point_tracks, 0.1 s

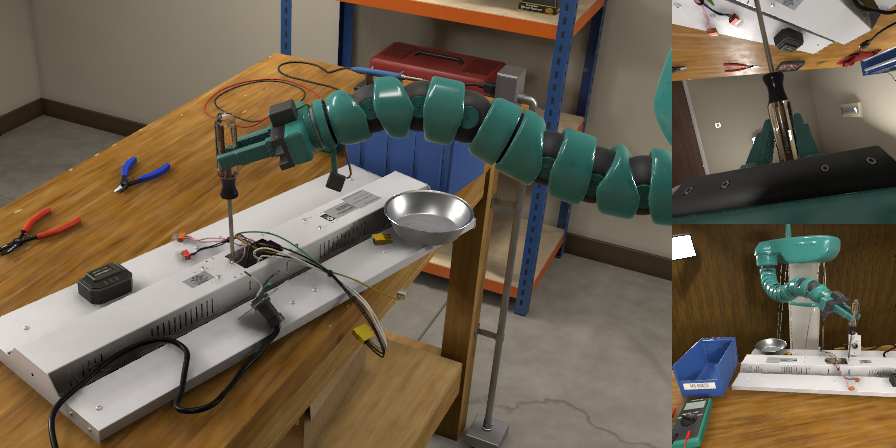R -151 -97 1345, -95 29 15, 2 49 -87, 25. Camera 808, 3 -87 -49
0: (307.7, 128.2, 1.328)
1: (228.7, 147.3, 1.365)
2: (226.1, 161.2, 1.326)

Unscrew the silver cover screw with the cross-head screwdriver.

0: (302.8, 135.5, 1.303)
1: (228.1, 150.8, 1.355)
2: (223.3, 156.8, 1.338)
